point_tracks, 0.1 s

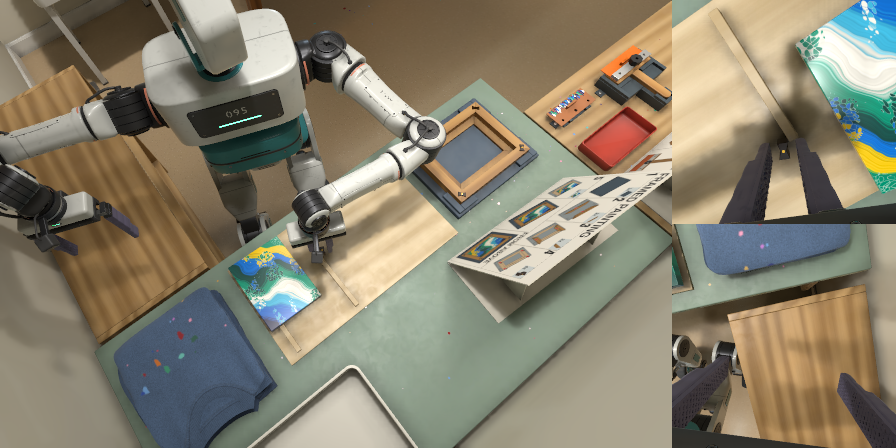R -523 36 900, 5 37 93, -96 29 -6, 128. L -37 66 1048, 5 38 93, -97 25 -4, 29. Base. Camera 1027, -5 -37 -93
0: (66.2, 218.8, 0.789)
1: (134.7, 229.6, 0.904)
2: (69.4, 248.8, 0.895)
10: (316.4, 232.0, 0.937)
11: (311.7, 250.6, 1.047)
12: (329.9, 245.9, 1.049)
base: (0.000, 0.000, 0.000)

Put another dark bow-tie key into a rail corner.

10: (316.4, 231.9, 0.937)
11: (317.2, 249.2, 1.048)
12: (324.6, 247.3, 1.049)
